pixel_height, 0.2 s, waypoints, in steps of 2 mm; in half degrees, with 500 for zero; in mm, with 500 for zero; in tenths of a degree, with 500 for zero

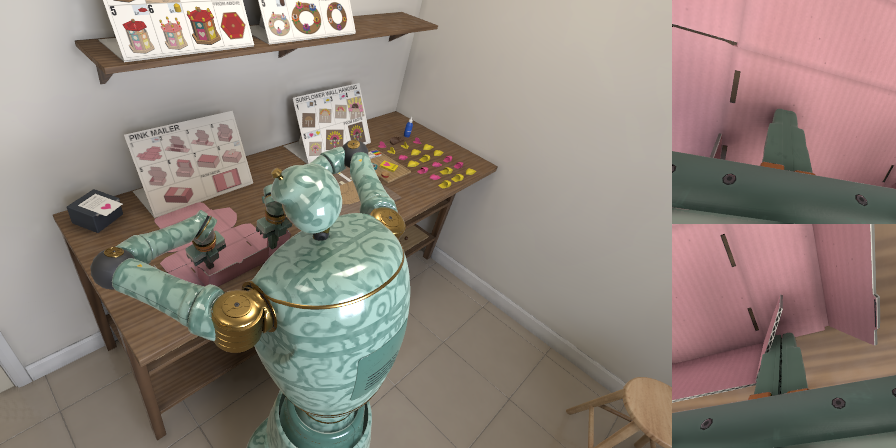R -85 966 1024, -3 100 3, 74 0 67, 0. L -278 1002 939, 0 98 22, 69 -16 71, 0. Base. Camera 1819, 9 64 77, 99 -13 0

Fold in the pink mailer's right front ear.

R276244425499528502505 L209264407500500500501 B500500500
